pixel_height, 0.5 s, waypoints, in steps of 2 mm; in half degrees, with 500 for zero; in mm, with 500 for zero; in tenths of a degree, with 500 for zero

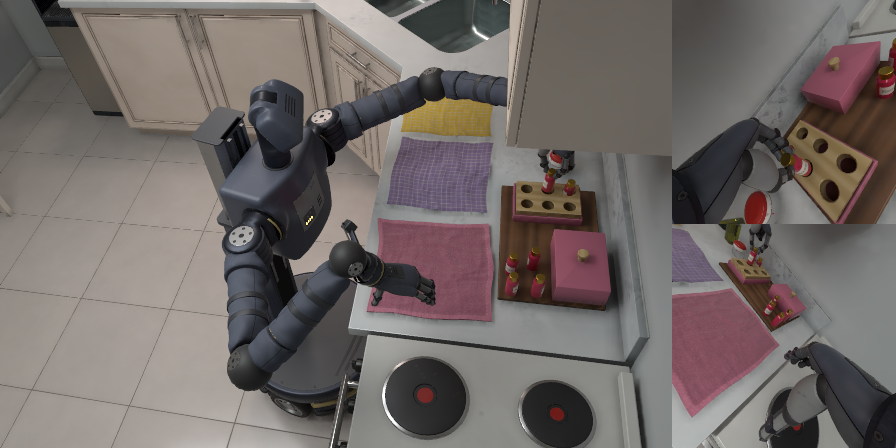R 20 1114 704, 0 100 0, 98 0 17, 96, tips 15 -12 123, 21 106 124, 4 106 125, -13 107 122, -28 104 102. L 438 1161 1091, -1 100 0, -82 0 57, 12, tips 14 -34 124, 23 -62 125, 6 -60 124, -10 -43 56, -22 -41 51. Base. Camera 2196, -9 77 64, 99 11 0

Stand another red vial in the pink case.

R400295541 L550173511500500500488t502482494i498511496m500507497r500500500l500500500
